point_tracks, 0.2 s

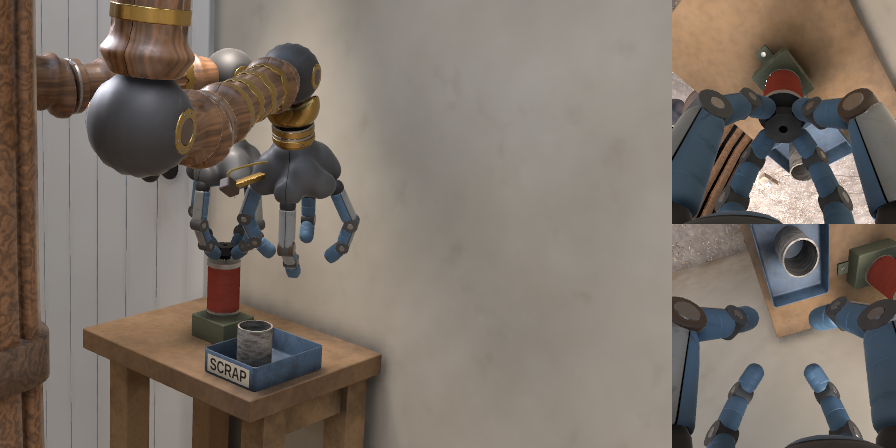R -54 37 1660, 3 85 52, 17 -52 84, 74, tips 0 -47 179, 46 0 178, 0 46 179, -46 0 179. L -182 36 1840, -5 97 25, 59 -17 79, 31, tips 0 25 178, 26 1 178, 0 -25 179, -24 0 178. Camera 1450, 5 -97 -24
0: (295.0, 177.3, 1.598)
1: (292.3, 265.4, 1.621)
2: (305.0, 231.5, 1.699)
3: (0.000, -0.047, 0.179)
4: (0.046, 0.000, 0.178)
5: (0.000, 0.046, 0.179)
6: (-0.046, 0.000, 0.179)
10: (226.3, 173.6, 1.810)
11: (234.7, 242.3, 1.860)
12: (214.0, 248.0, 1.820)
13: (0.000, 0.025, 0.178)
14: (0.026, 0.001, 0.178)
15: (0.000, -0.025, 0.179)
16: (-0.024, 0.000, 0.178)

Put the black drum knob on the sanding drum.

0: (294.9, 177.3, 1.598)
1: (292.2, 265.4, 1.621)
2: (305.0, 231.5, 1.699)
10: (226.6, 173.8, 1.811)
11: (232.0, 243.1, 1.856)
12: (217.5, 247.5, 1.826)
13: (0.000, 0.024, 0.177)
14: (0.023, 0.001, 0.177)
15: (0.000, -0.021, 0.177)
16: (-0.021, 0.001, 0.177)
